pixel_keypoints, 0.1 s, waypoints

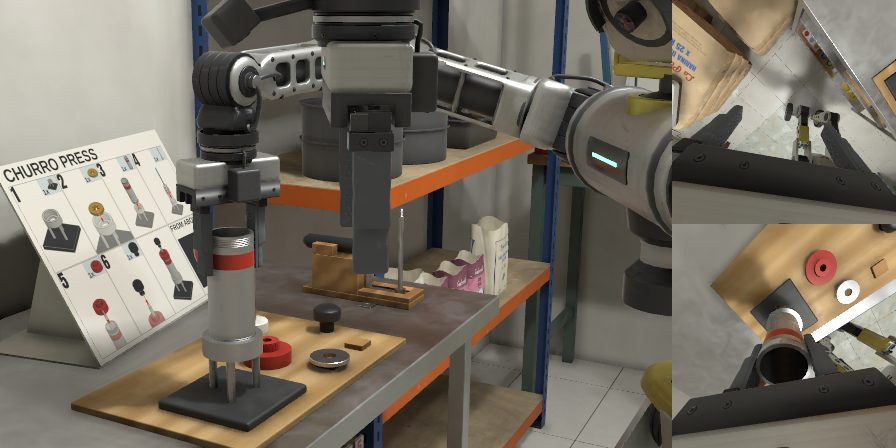R -123 42 1078, -1 97 23, 81 -13 58, 55. L 17 3 602, 0 97 23, -6 -23 97, 110. Base. Camera 1275, 0 -97 -23

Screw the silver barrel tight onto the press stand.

R393401499369548530419557471 L526227499 B500500500
